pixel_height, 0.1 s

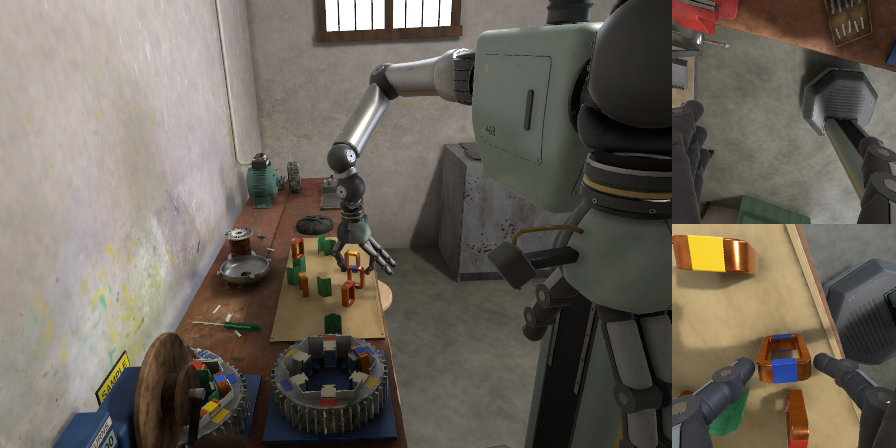R 30 580 1088, 3 100 0, 94 -3 -34, 50, tips 0 -35 145, 23 102 129, 0 33 147, -23 102 129. L 186 249 268, 0 100 0, -16 0 99, 126, tips 0 76 145, 23 -74 147, 0 -74 147, -23 -74 147. Base. Camera 649, -2 38 93, 100 4 0

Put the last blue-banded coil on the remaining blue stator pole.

R355267069500500500492t500505500i500500500m500495500r500500500 L590380400 B500500500
